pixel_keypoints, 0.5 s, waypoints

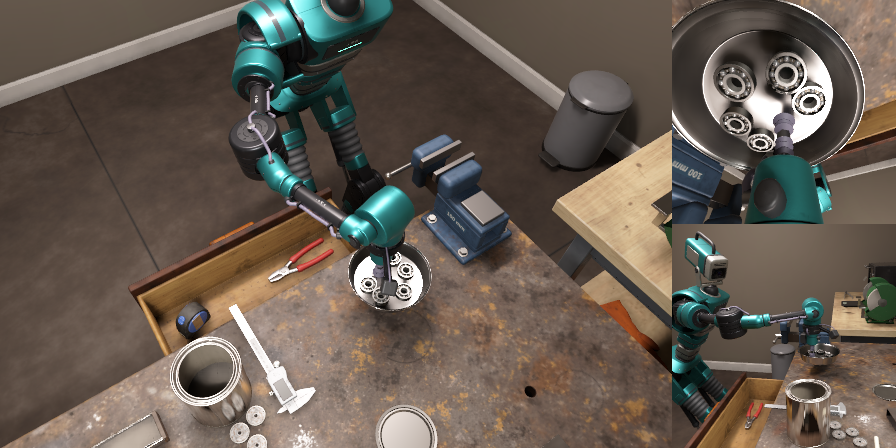R 80 90 970, 0 59 81, -96 23 -17, 0. Camera 896, 0 -58 -81

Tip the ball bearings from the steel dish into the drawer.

R545511500546564500536567501
